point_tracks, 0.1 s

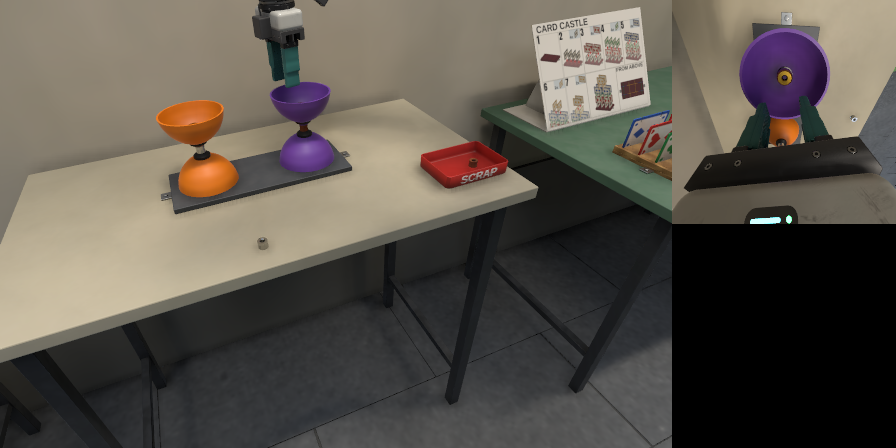R -100 -291 809, 4 79 61, 57 48 -66, 42. Base. Camera 461, -5 -79 -61
0: (276.6, 8.3, 0.735)
1: (276.9, 72.1, 0.829)
2: (292.4, 79.7, 0.788)
base: (0.000, 0.000, 0.000)

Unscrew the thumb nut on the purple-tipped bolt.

0: (289.7, 13.2, 0.747)
1: (289.4, 75.3, 0.842)
2: (303.6, 83.4, 0.799)
